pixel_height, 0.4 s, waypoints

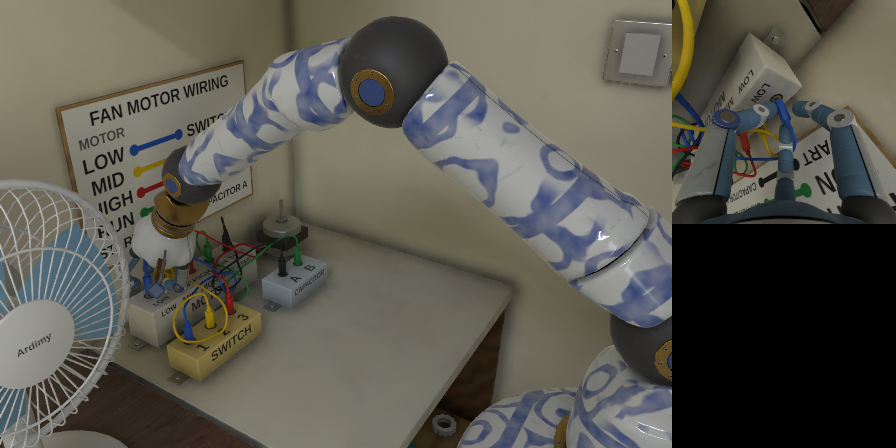R -290 489 788, -44 83 36, -79 -54 28, 24, tips 0 -18 147, 17 10 147, -17 13 148. Base. Camera 586, 0 45 89, 100 0 0

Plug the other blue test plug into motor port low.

R147276097475499471501t500499500i499500500m499499501 B500500500
